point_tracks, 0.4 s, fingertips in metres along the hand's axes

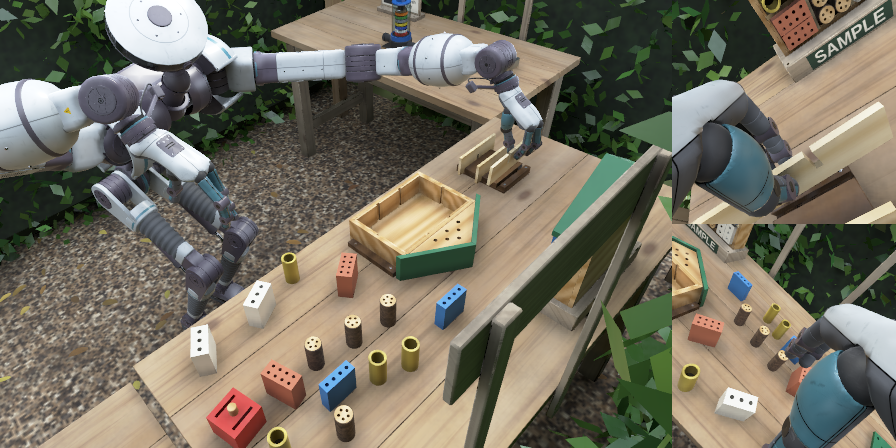R -266 -36 1002, 7 73 68, 87 29 -40, 119, tips 21 -14 152, 30 130 154, 6 130 155. L 494 -202 1399, 8 73 68, -67 -46 57, 3, tips 22 -46 153, 30 -70 154, 6 -69 155. Camera 940, -7 -73 -68
0: (183.3, 154.4, 0.920)
1: (173.7, 195.3, 1.030)
2: (227.6, 214.5, 0.974)
3 thumb: (0.021, -0.014, 0.152)
4 index: (0.030, 0.130, 0.154)
5 middle: (0.006, 0.130, 0.155)
10: (522.4, 111.0, 1.317)
11: (511.1, 147.8, 1.405)
12: (518.4, 151.0, 1.392)
13 thumb: (0.022, -0.046, 0.153)
14 index: (0.030, -0.070, 0.154)
15 middle: (0.006, -0.069, 0.155)

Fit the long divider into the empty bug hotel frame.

0: (183.0, 154.5, 0.920)
1: (173.5, 195.4, 1.030)
2: (227.4, 214.6, 0.974)
10: (509.1, 102.8, 1.267)
11: (498.8, 141.6, 1.355)
12: (505.3, 144.5, 1.343)
13 thumb: (0.024, -0.060, 0.148)
14 index: (0.029, -0.061, 0.151)
15 middle: (0.007, -0.063, 0.152)
